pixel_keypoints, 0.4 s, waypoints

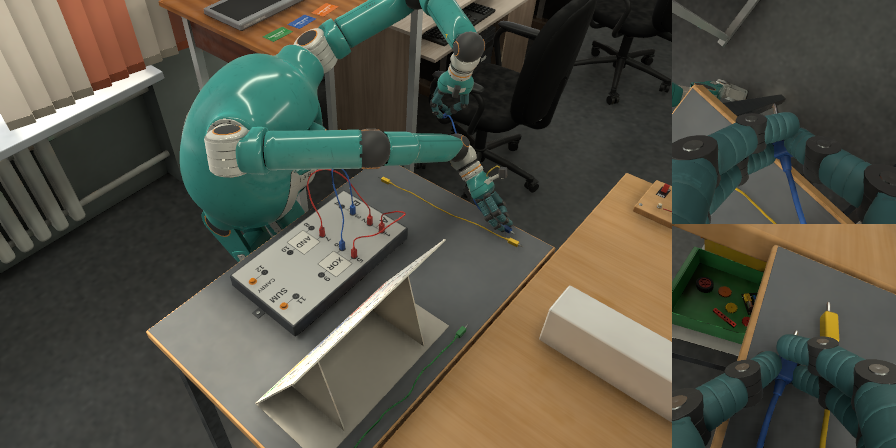R 441 -3 1507, 55 84 0, -51 33 -79, 1, tips 0 -10 145, 12 4 145, -12 11 147. L 301 -310 1589, -8 49 87, 99 13 1, 0, tips 0 9 144, 12 1 143, -12 -12 147. Base. Camera 1109, -5 -70 -71

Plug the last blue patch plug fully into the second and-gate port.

R643436497668494495667496499t500526485i500483490m500474486 L619285500t500491496i500501499m500516493 B500500500
